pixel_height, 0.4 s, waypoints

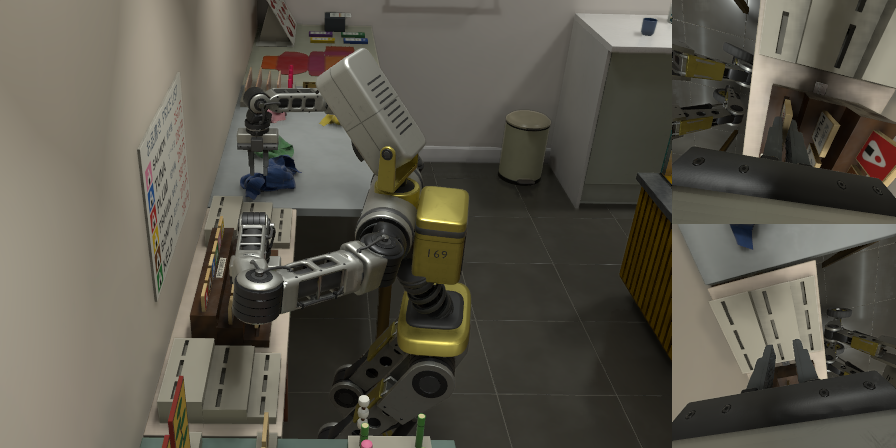R -194 930 1912, 0 100 0, 100 0 2, 26. L -155 1022 1399, 0 100 0, -100 0 -1, 7. Base. Camera 1115, 1 50 87, 100 -3 0

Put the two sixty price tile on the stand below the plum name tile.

R260162183500500500500 L256309078500500500493 B500500500
